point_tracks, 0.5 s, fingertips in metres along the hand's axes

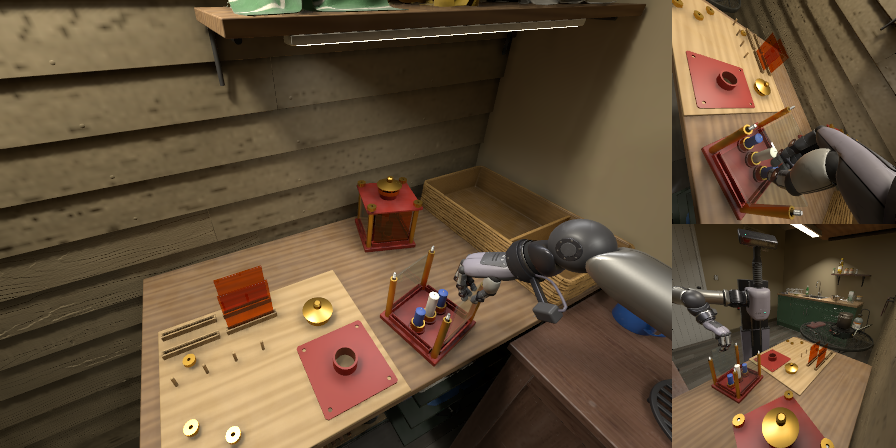R 243 131 549, 6 75 66, -78 -38 50, 1, tips 13 32 104, 17 46 106, 4 44 105, -11 41 103. Base. Camera 594, 0 -79 -61
0: (487.4, 249.3, 0.470)
1: (475.0, 298.2, 0.544)
2: (463.5, 292.5, 0.554)
3 thumb: (0.013, 0.032, 0.104)
4 index: (0.017, 0.046, 0.106)
5 middle: (0.004, 0.044, 0.105)
6 ring: (-0.011, 0.041, 0.103)
base: (0.000, 0.000, 0.000)

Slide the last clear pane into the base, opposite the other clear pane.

0: (484.4, 255.9, 0.479)
1: (472.5, 303.0, 0.553)
2: (461.6, 297.6, 0.563)
3 thumb: (0.012, 0.036, 0.103)
4 index: (0.017, 0.043, 0.104)
6 ring: (-0.010, 0.040, 0.102)
